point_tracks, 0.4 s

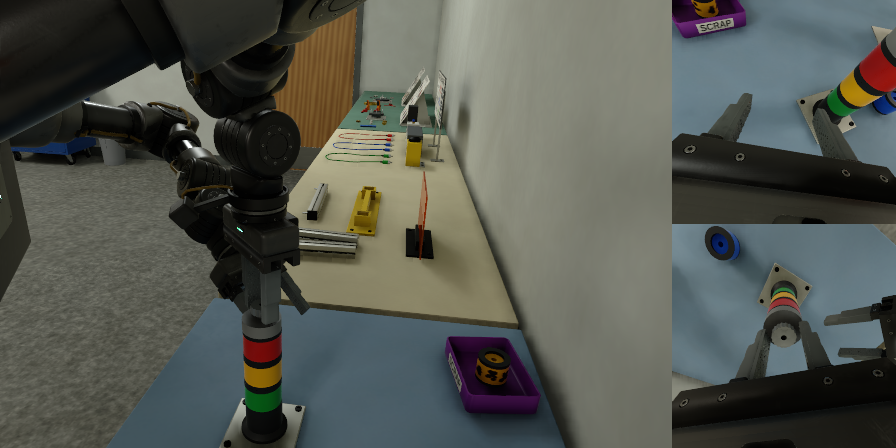R -93 101 609, -3 93 37, -57 -33 76, 36. L -82 144 757, 61 76 -24, -63 27 -73, 74. Base. Camera 528, 4 -93 -37
0: (258.2, 213.9, 0.564)
1: (271.1, 313.8, 0.588)
2: (250.7, 293.4, 0.630)
10: (239.2, 255.9, 0.786)
11: (260.0, 328.3, 0.723)
12: (302.7, 303.5, 0.791)
base: (0.000, 0.000, 0.000)

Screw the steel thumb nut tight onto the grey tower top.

0: (258.2, 214.2, 0.564)
1: (283.0, 305.0, 0.608)
2: (238.3, 302.3, 0.610)
10: (239.1, 255.8, 0.786)
11: (259.9, 328.2, 0.723)
12: (302.6, 303.5, 0.791)
